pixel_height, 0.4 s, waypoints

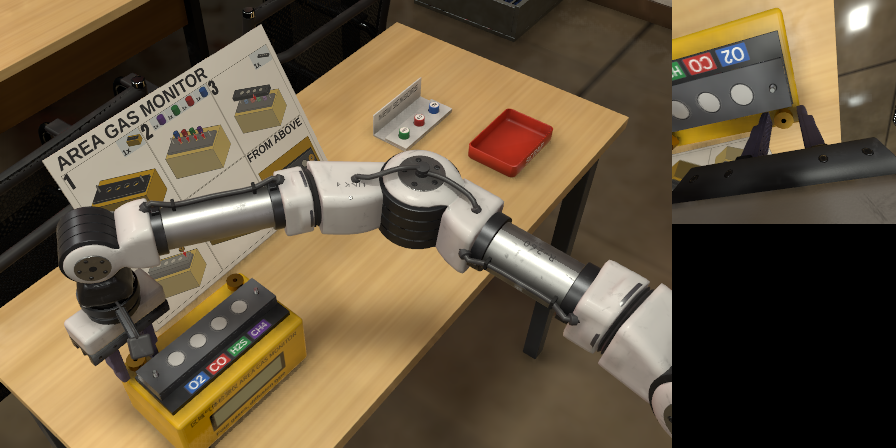R -287 811 529, -1 100 0, -68 -1 -74, 35. Base. Camera 925, -3 73 68, 100 4 0

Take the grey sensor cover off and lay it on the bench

R137335159489527508529 B500500500
